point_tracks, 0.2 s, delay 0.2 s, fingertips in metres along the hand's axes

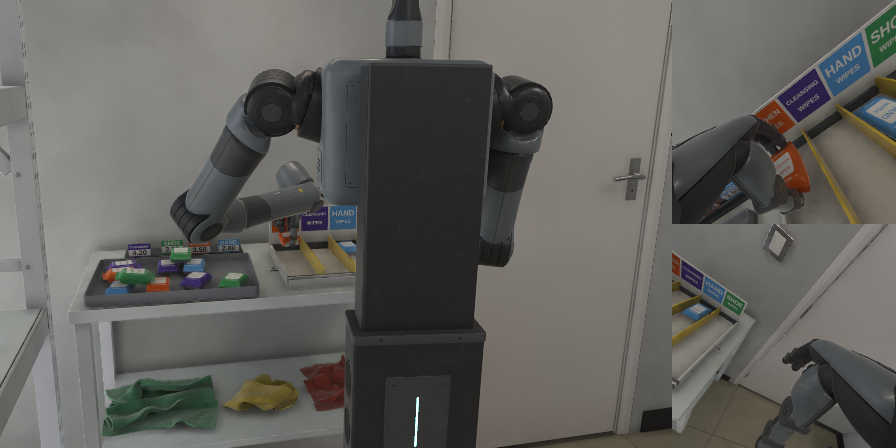R 386 -109 1549, -2 97 24, -10 -24 97, 96, tips 17 -13 122, 29 106 123, 6 107 125, -18 107 121. L -126 32 1702, -4 93 35, 29 35 -89, 58, tips 16 -9 123, 27 -82 125, 6 -84 125, -13 -40 65. Base. Camera 511, 2 -97 -24
0: (495.1, 130.1, 1.521)
1: (499.7, 183.2, 1.493)
2: (483.5, 175.1, 1.605)
3 thumb: (0.017, -0.013, 0.122)
4 index: (0.029, 0.106, 0.123)
5 middle: (0.006, 0.107, 0.125)
6 ring: (-0.018, 0.107, 0.121)
10: (289.4, 192.8, 1.659)
11: (291.8, 240.2, 1.667)
12: (285.5, 229.7, 1.736)
13 thumb: (0.016, -0.009, 0.123)
14 index: (0.027, -0.082, 0.125)
15 middle: (0.006, -0.084, 0.125)
16 ring: (-0.013, -0.040, 0.065)
base: (0.000, 0.000, 0.000)

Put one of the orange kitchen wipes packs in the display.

0: (495.1, 130.2, 1.521)
1: (499.8, 183.2, 1.493)
2: (483.5, 175.1, 1.605)
10: (289.1, 195.1, 1.666)
11: (291.4, 242.1, 1.675)
12: (285.3, 232.0, 1.741)
13 thumb: (0.017, -0.011, 0.124)
14 index: (0.027, -0.080, 0.125)
15 middle: (0.006, -0.083, 0.125)
